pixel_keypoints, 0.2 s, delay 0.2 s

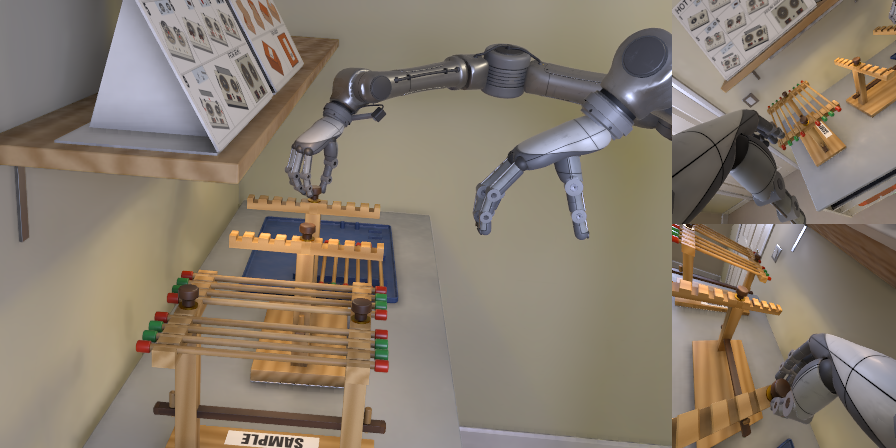R -45 -76 1655, -6 95 32, -76 16 -63, 24, tips 15 30 134, 25 70 136, 6 70 135, -11 70 131. L 249 0 999, -6 95 31, 100 8 -3, 104, tips 9 10 133, 25 -112 135, 6 -113 135, -11 -113 131. Base. Camera 755, 6 -95 -31

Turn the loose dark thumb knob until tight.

R482361500484446492473445507t504531488i497481493m500490495r500496500 L708360500744504500646493500 B500500500
